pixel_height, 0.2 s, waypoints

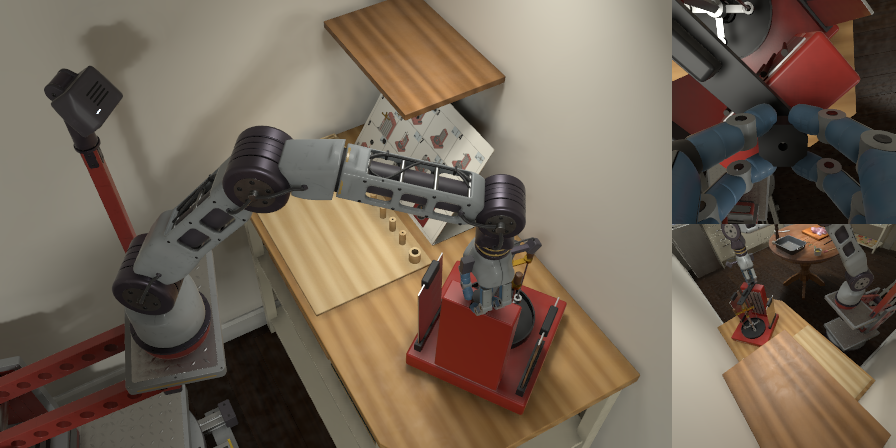R 213 1088 727, -1 100 0, 31 0 -95, 7, tips 19 -12 145, 18 11 145, -18 12 145, -18 -13 145. Base. Camera 1421, -4 77 64, 100 5 0

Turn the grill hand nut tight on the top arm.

R481297333500501500512t499493500i500508500m500508500r500493500
